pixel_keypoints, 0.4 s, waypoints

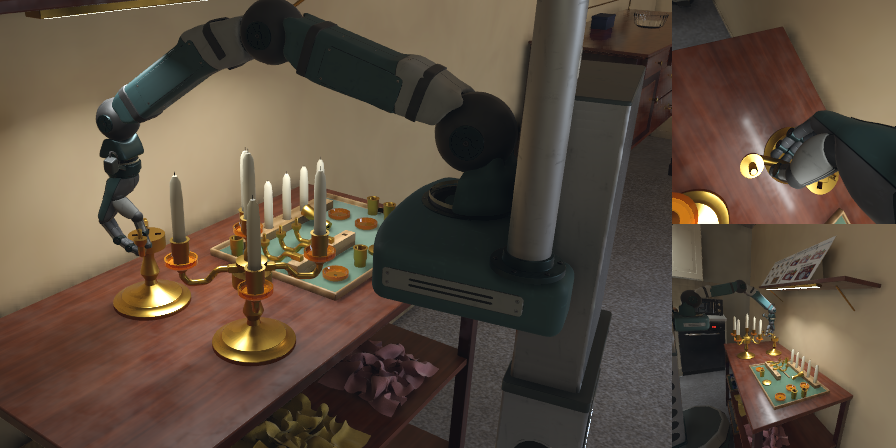R -362 39 1346, 55 81 18, -79 44 43, 4, tips 15 37 124, 24 56 125, 6 56 125. Base. Camera 1503, 2 -92 -40

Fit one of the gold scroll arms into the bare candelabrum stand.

R267455502309530502303537501t504520493i497488495m499490495 B500500500
